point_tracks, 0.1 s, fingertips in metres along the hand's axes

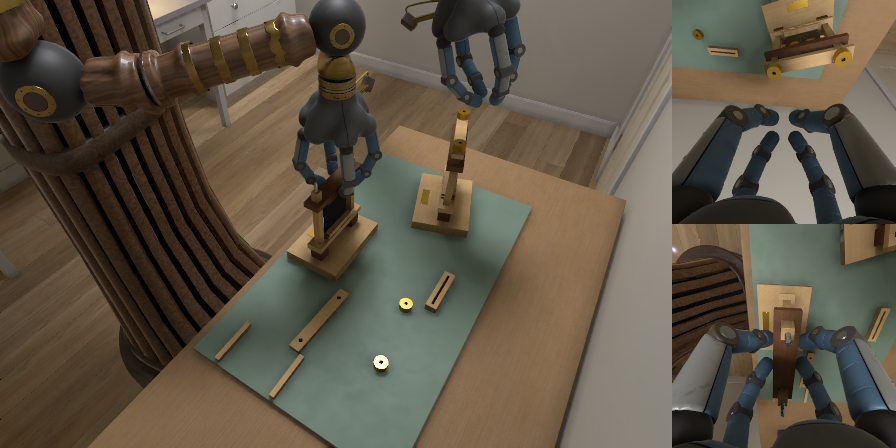R 2 -85 833, 0 70 71, 25 69 -68, 42, tips 0 -31 178, 31 7 177, 5 31 177, -30 -4 177. L 261 -227 760, 35 79 51, -24 -46 86, 26, tips 0 23 178, 23 0 179, 0 -23 179, -23 0 179. Base. Camera 720, -2 -70 -72
0: (336.2, 122.7, 0.748)
1: (332.2, 167.7, 0.854)
2: (340.5, 188.2, 0.812)
3 thumb: (0.000, -0.031, 0.178)
4 index: (0.031, 0.007, 0.177)
5 middle: (0.005, 0.031, 0.177)
6 ring: (-0.030, -0.004, 0.177)
10: (473.9, 19.3, 0.699)
11: (479.8, 88.1, 0.780)
12: (494.1, 93.5, 0.741)
13 thumb: (0.000, 0.023, 0.178)
14 index: (0.023, 0.000, 0.179)
15 middle: (0.000, -0.023, 0.179)
16 ring: (-0.023, 0.000, 0.179)
base: (0.000, 0.000, 0.000)

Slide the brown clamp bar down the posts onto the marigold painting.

0: (336.3, 123.0, 0.748)
1: (332.0, 167.4, 0.856)
2: (340.8, 189.0, 0.811)
3 thumb: (0.000, -0.033, 0.178)
4 index: (0.033, 0.006, 0.177)
5 middle: (0.004, 0.033, 0.177)
6 ring: (-0.032, -0.003, 0.177)
10: (473.9, 19.2, 0.699)
11: (479.7, 88.0, 0.780)
12: (494.2, 93.4, 0.741)
